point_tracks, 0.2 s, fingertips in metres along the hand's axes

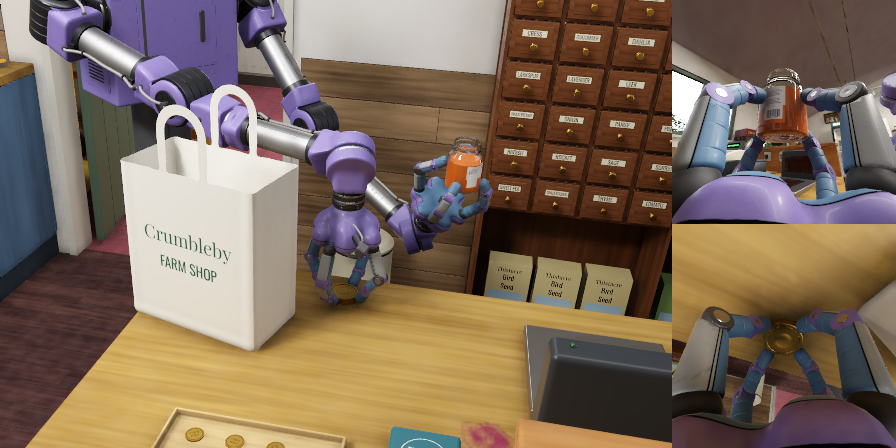R 14 126 1365, -5 90 44, -84 -27 46, 54, tips 0 -38 176, 36 0 175, 0 35 174, -37 1 175. L 263 -104 1474, 26 -48 -84, -86 -50 2, 71, tips 0 44 179, 45 0 178, 0 -47 178, -43 0 178. Camera 732, 4 -90 -44
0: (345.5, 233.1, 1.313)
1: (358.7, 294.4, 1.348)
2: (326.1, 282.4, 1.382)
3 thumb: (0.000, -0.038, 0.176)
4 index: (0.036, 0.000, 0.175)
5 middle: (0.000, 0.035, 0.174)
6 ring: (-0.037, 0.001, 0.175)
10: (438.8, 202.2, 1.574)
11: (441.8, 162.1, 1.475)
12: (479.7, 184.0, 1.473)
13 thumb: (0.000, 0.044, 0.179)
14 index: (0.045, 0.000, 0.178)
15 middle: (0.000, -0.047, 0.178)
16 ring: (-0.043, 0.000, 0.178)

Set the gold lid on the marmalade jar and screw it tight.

0: (345.4, 232.9, 1.313)
1: (355.6, 293.2, 1.351)
2: (329.0, 283.4, 1.379)
3 thumb: (0.000, -0.033, 0.175)
4 index: (0.030, 0.000, 0.174)
5 middle: (-0.001, 0.031, 0.174)
6 ring: (-0.030, 0.000, 0.174)
10: (439.0, 201.7, 1.573)
11: (445.0, 163.3, 1.474)
12: (476.8, 181.7, 1.472)
13 thumb: (0.002, 0.012, 0.164)
14 index: (-0.002, 0.008, 0.149)
15 middle: (0.000, -0.007, 0.161)
16 ring: (-0.011, -0.002, 0.164)
